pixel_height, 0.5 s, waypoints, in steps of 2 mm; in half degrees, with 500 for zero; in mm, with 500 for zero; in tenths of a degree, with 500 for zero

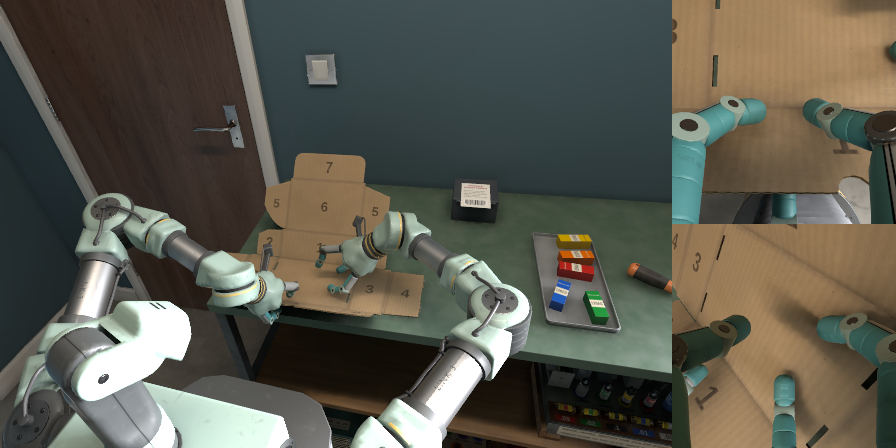R -75 732 756, -67 70 25, 66 71 -23, 55, tips 0 -36 147, 31 18 146, -31 18 146. L -196 727 681, 15 80 58, 94 -30 17, 32, tips 0 25 146, 20 -12 147, -21 -12 146. Base. Camera 1580, -5 61 79, 100 9 0

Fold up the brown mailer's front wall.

R331276418499500499519t500500500i509513502m496517502 L278297425503500500493t500496500i497503500m503502500 B500500500
